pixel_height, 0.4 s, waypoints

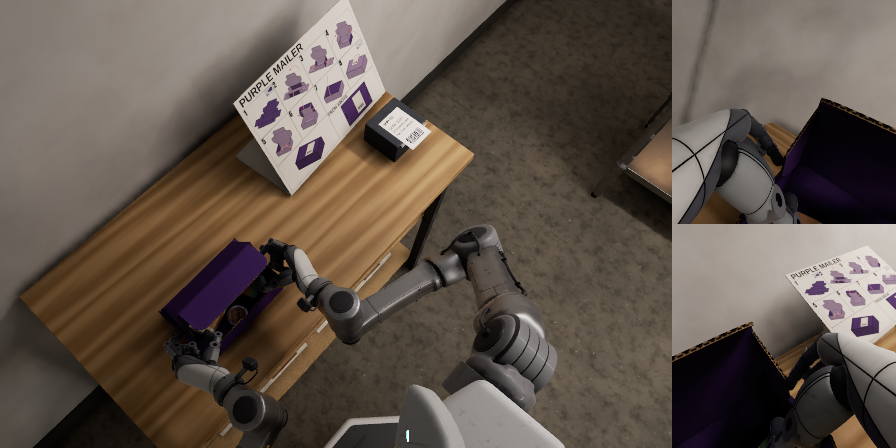R -148 1203 465, -87 48 7, -1 -17 99, 21, tips 15 25 122, 17 77 124, 7 47 80, -11 44 71. L -276 1205 318, -19 48 86, 98 17 12, 21, tips 15 -25 122, 17 -77 124, 7 -47 80, -11 -43 71. Base. Camera 1303, 2 90 43, 100 -2 0

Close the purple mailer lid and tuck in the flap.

R261268107500500500501t500499500i500500500m500501500r500500500 L195334105500500500501t500500500i500500500m500500500r500500500 B500500500
